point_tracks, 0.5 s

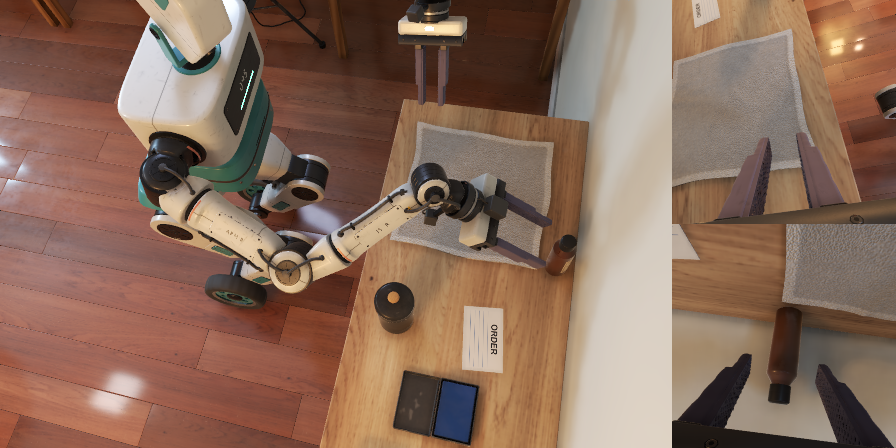R 384 34 1151, 85 39 35, 26 -89 37, 75. L 203 -266 1296, 7 85 52, -93 -14 35, 30. Base. Camera 1207, -13 -42 -90
0: (490.4, 215.7, 1.109)
1: (535.5, 264.2, 1.134)
2: (542.4, 218.7, 1.169)
10: (431.3, 40.4, 1.233)
11: (419.3, 96.7, 1.305)
12: (442.5, 98.2, 1.287)
base: (0.000, 0.000, 0.000)

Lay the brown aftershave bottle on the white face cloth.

0: (511.6, 230.4, 1.141)
1: (555.3, 277.2, 1.165)
2: (561.4, 232.5, 1.200)
10: (431.3, 40.5, 1.233)
11: (419.3, 96.7, 1.305)
12: (442.5, 98.3, 1.287)
